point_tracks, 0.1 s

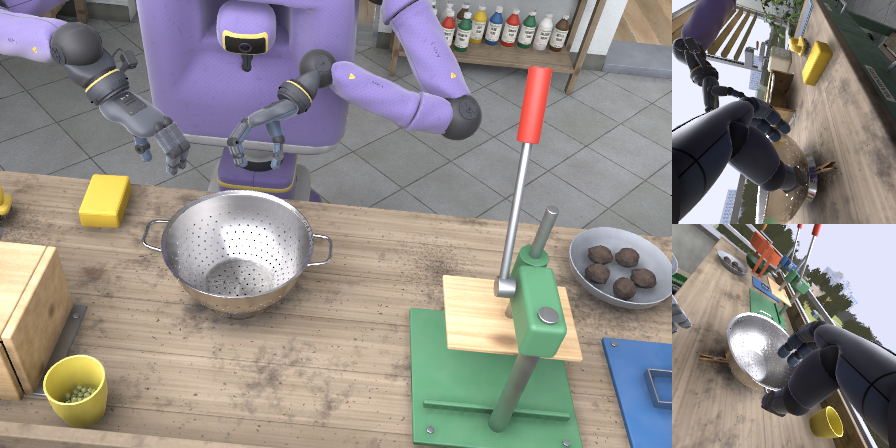R -276 -103 1065, 9 79 60, 83 28 -49, 50, tips 16 8 106, 26 73 106, 7 73 106. L -141 -115 1227, -8 99 9, 90 3 44, 50, tips 17 -7 106, 26 -73 107, 7 -73 107. Camera 894, 8 -72 -69
0: (140.0, 87.9, 0.992)
1: (144.7, 152.4, 1.082)
2: (175.8, 162.7, 1.048)
3: (0.016, 0.008, 0.106)
4: (0.026, 0.073, 0.106)
5: (0.007, 0.073, 0.106)
10: (261.9, 92.7, 1.216)
11: (275.3, 160.9, 1.242)
12: (238.9, 158.1, 1.211)
13: (0.017, -0.007, 0.106)
14: (0.026, -0.073, 0.107)
15: (0.007, -0.073, 0.107)

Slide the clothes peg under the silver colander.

done
